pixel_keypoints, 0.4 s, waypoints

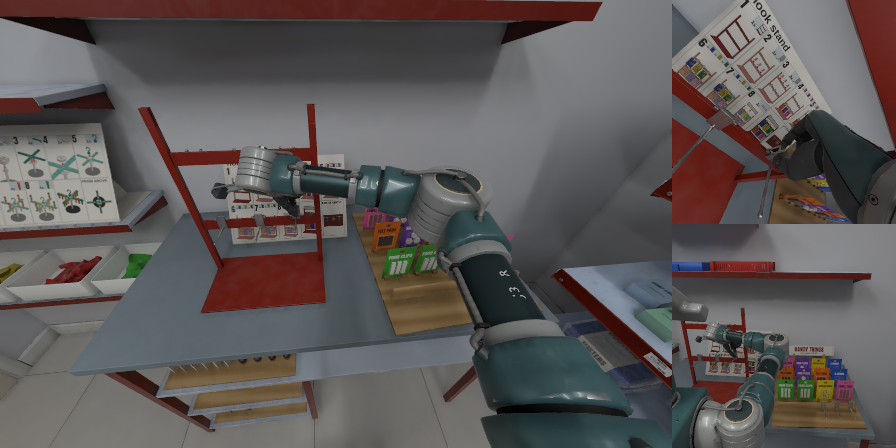R -114 -41 616, 26 64 72, -10 -73 68, 2, tips 16 35 124, 16 59 125, 7 45 62, -10 43 55, -22 42 51. Base. Camera 571, 0 -78 -63

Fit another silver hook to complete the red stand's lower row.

R439430512459483515458478506t501512496i502489496m500500500r500500500l501499501 B500500500
